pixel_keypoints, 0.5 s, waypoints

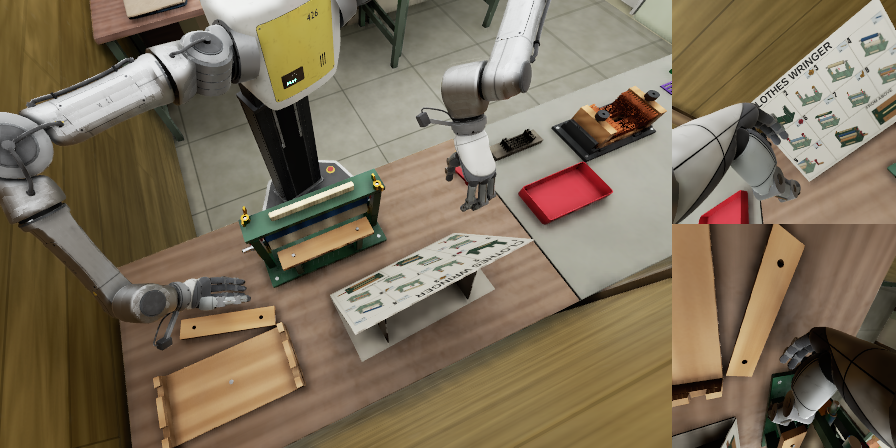R -240 184 795, 91 8 40, -40 -4 91, 66, tips 12 10 134, 25 92 135, 6 92 135, -11 93 131. L 284 -77 726, 5 44 90, -39 -82 42, 67, tips 12 -10 134, 25 -93 136, 7 -92 135, -12 -93 131. Base. Camera 1687, -5 -44 -90

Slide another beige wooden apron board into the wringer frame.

R345609462394644505387609496t500500500i500500500m500500500r500500500 L638401500609426502631473498t500500500i500500500m500500500r500500500 B500500500
